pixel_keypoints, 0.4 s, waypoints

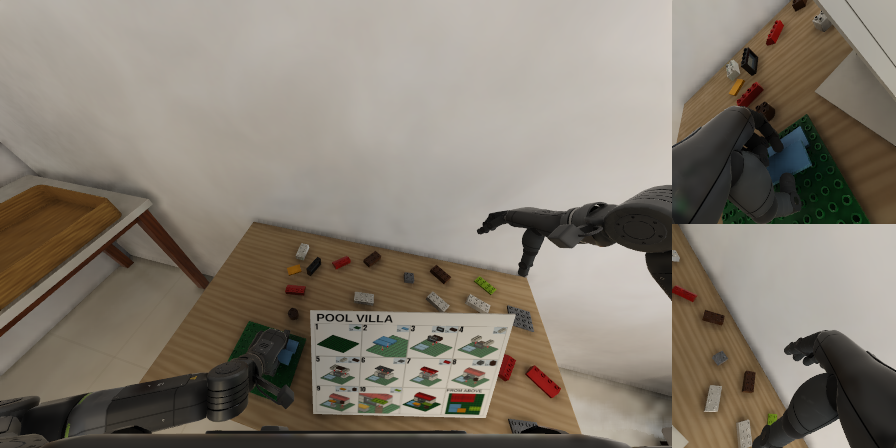R 367 55 495, 0 68 73, -26 -71 66, 96, tips 15 -12 123, 21 106 124, 4 106 125, -13 107 122, -28 104 102. L -151 359 613, 0 68 73, -27 71 -65, 16, tips 16 -25 107, 17 -67 109, 7 -45 63, -10 -43 56, -22 -41 51. Base. Head 0 47. Camera 726, 0 -68 -73

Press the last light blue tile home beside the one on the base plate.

R699476499685568501646507500t500500500i500500500r500500500l500500500 L436677517443702523447690506t500489495i503514493m500500500r500500500l500500500 B500500500
